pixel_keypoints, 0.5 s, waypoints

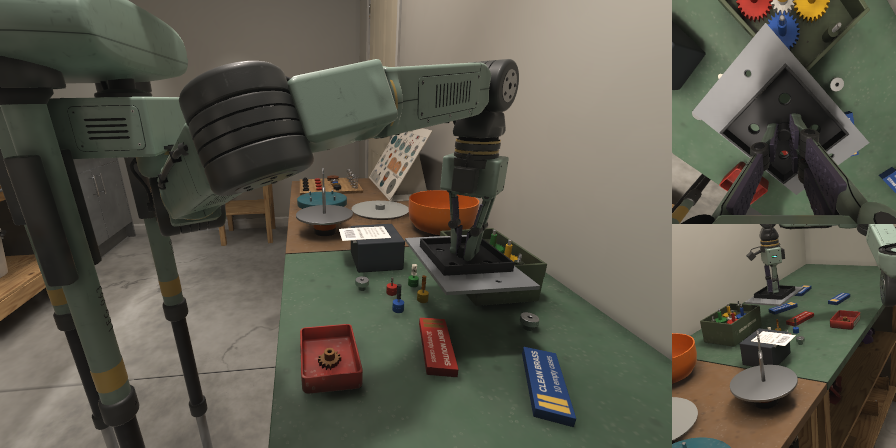R 215 35 571, 1 94 35, 78 21 -59, 14. Base. Camera 382, -2 -94 -35

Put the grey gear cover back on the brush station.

R657399657642490638653493655 B500500500
